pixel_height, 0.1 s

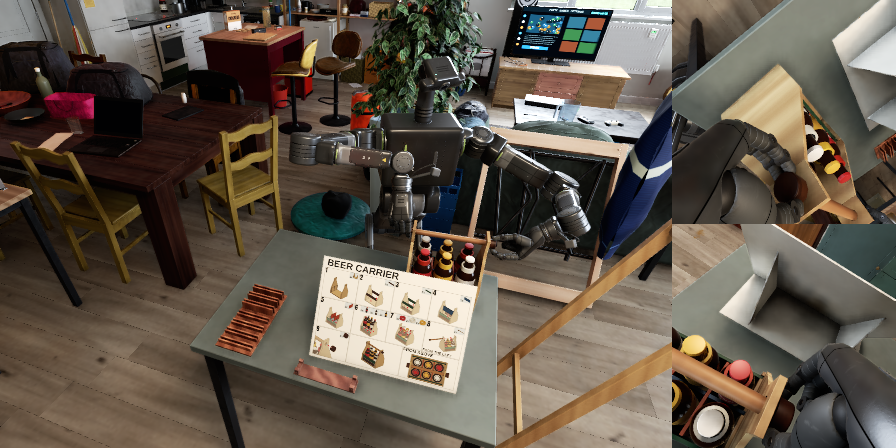R 246 755 1017, 26 95 17, -24 23 -94, 17, tips 15 23 124, 15 66 126, 7 44 74, -10 40 66, -22 39 60. L 503 758 950, -97 0 23, 2 -100 9, 23, tips 15 -28 124, 23 -66 125, 7 -67 125, -10 -43 56, -22 -42 51. Base. Camera 993, 1 59 81, 100 -1 0

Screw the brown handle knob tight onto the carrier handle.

R408229238513500497483t504533488i505471488m500500497r500500498l501500498 L495243236444499515485t504467487i498519494m499516494r500500500l500500500 B500500500
